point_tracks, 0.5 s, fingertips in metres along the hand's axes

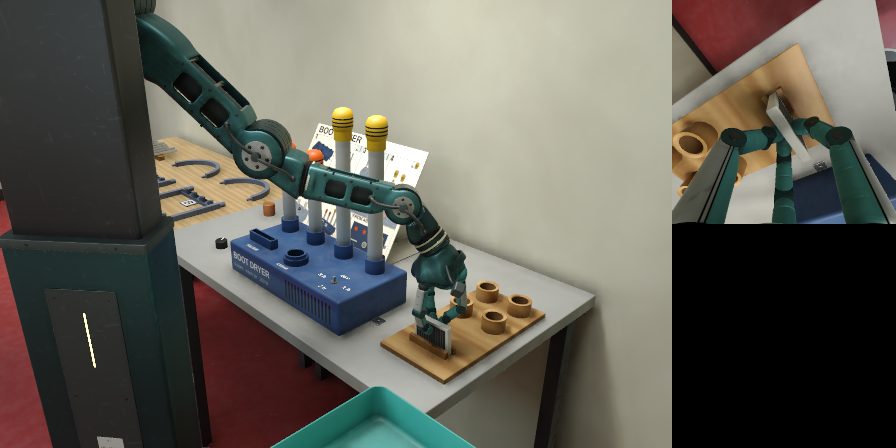R 187 185 1118, 1 92 39, -95 -12 30, 6, tips 0 -7 149, 16 9 153, -6 4 151. Base. Camera 676, -1 -92 -39
0: (438.1, 264.6, 1.071)
1: (441.2, 322.7, 1.114)
2: (427.6, 320.4, 1.122)
3 thumb: (0.000, -0.007, 0.149)
4 index: (0.016, 0.009, 0.153)
5 middle: (-0.006, 0.004, 0.151)
base: (0.000, 0.000, 0.000)

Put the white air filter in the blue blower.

0: (438.0, 264.5, 1.072)
1: (446.7, 323.5, 1.112)
2: (422.0, 319.3, 1.126)
3 thumb: (0.000, 0.014, 0.134)
4 index: (-0.021, -0.013, 0.122)
5 middle: (0.024, -0.013, 0.123)
